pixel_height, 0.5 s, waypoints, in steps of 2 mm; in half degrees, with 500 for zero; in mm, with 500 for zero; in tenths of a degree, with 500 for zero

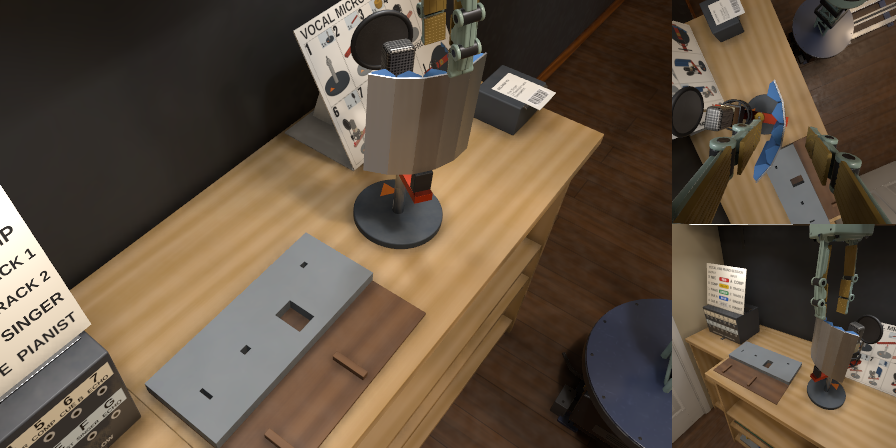R 151 467 743, 10 99 5, 33 1 -94, 69. Base. Camera 1711, 0 75 66, 100 0 0

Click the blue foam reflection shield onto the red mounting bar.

R526026639494481511519 B500500500
